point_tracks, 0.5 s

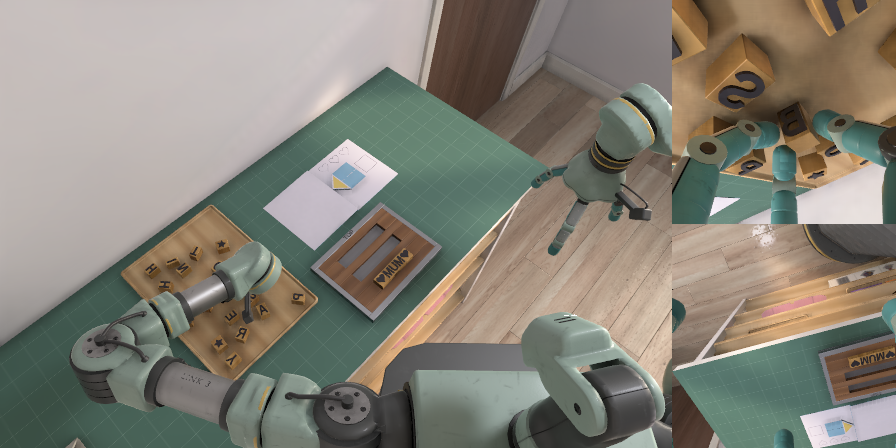R 414 -17 894, -1 54 84, -100 -2 0, 142, tips 0 -82 147, 71 41 147, -71 41 147. L -215 117 1132, -29 16 94, -80 50 -33, 21, tips 0 32 146, 10 -6 147, -10 -6 146. Base. Camera 1046, 1 -54 -84
0: (597.8, 170.8, 0.794)
1: (613.1, 214.0, 0.894)
2: (522.2, 212.6, 0.894)
3: (0.000, -0.082, 0.147)
4: (0.071, 0.041, 0.147)
5: (-0.071, 0.041, 0.147)
10: (246.2, 271.2, 1.018)
11: (231.7, 279.6, 1.125)
12: (247.5, 269.9, 1.138)
13: (0.000, 0.032, 0.146)
14: (0.010, -0.006, 0.147)
15: (-0.010, -0.006, 0.146)
base: (0.000, 0.000, 0.000)

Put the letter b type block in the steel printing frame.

0: (597.9, 170.8, 0.794)
1: (613.1, 214.0, 0.894)
2: (522.1, 212.5, 0.894)
10: (246.6, 271.2, 1.019)
11: (233.8, 278.5, 1.127)
12: (246.2, 270.9, 1.137)
13: (0.000, 0.025, 0.146)
14: (0.007, -0.004, 0.146)
15: (-0.007, -0.004, 0.146)
